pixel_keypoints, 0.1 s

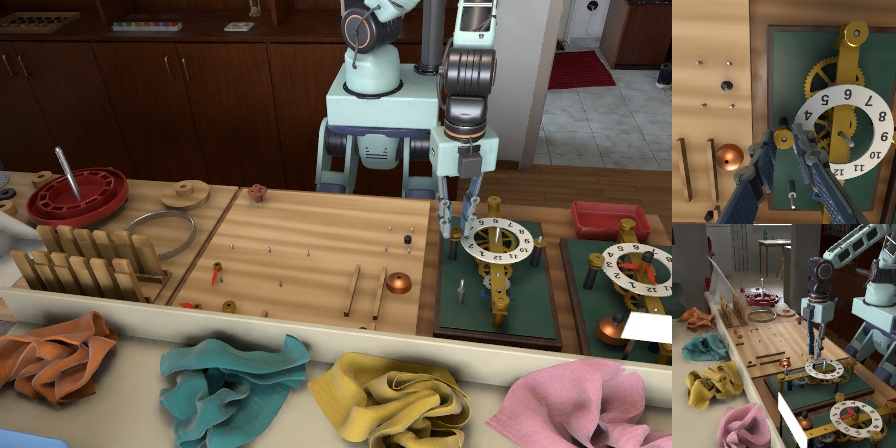R 214 0 924, 7 79 61, 99 -10 3, 22. Base. Camera 681, -6 -79 -61

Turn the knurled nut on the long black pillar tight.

R623413500608499504627500498 B500500500
